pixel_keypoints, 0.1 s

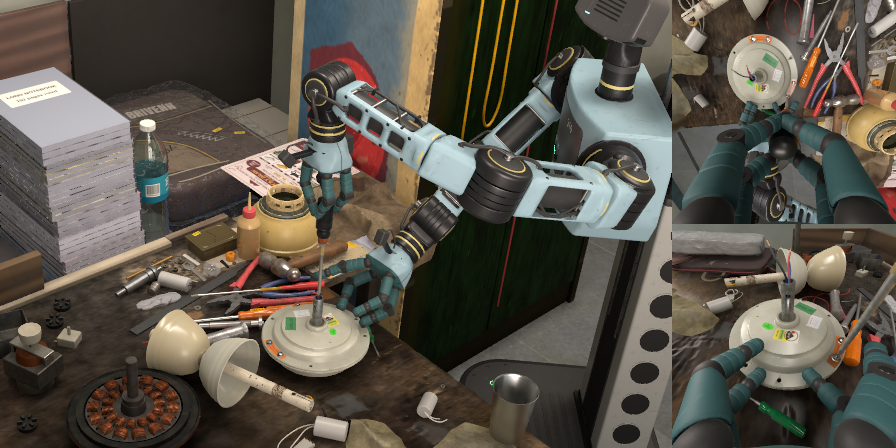R 27 145 1814, -68 69 -25, -67 -44 59, 97, tips 19 -28 131, 19 85 120, -19 28 131, -19 -28 131. L -18 -29 1748, -3 86 51, -57 -43 70, 0, tips 19 3 129, 19 -6 131, -19 -4 131, -19 5 130. Camera 1172, 7 -84 -54

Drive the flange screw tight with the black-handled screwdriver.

R558554501537652501490601503t500500500i500500500m500499500r500498501 L490378500485469500492477500t499471478i500542460m500542459r500458460
